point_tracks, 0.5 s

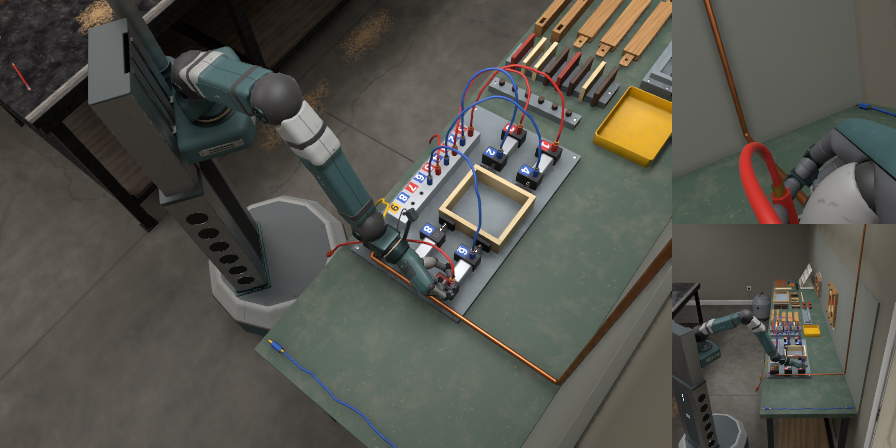R 268 133 1260, 90 22 37, 3 83 -56, 1, tips 20 34 106, 18 56 108, 6 45 63. Base. Camera 2100, -16 -47 -87
0: (408.8, 272.5, 1.215)
1: (453.7, 278.3, 1.266)
2: (455.1, 286.5, 1.254)
3: (0.020, 0.034, 0.106)
4: (0.018, 0.056, 0.108)
5: (0.006, 0.045, 0.063)
base: (0.000, 0.000, 0.000)

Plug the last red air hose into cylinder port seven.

0: (408.4, 273.1, 1.220)
1: (453.2, 279.0, 1.271)
2: (454.5, 286.8, 1.259)
3: (0.022, 0.055, 0.095)
4: (0.024, 0.035, 0.091)
5: (0.006, 0.045, 0.064)
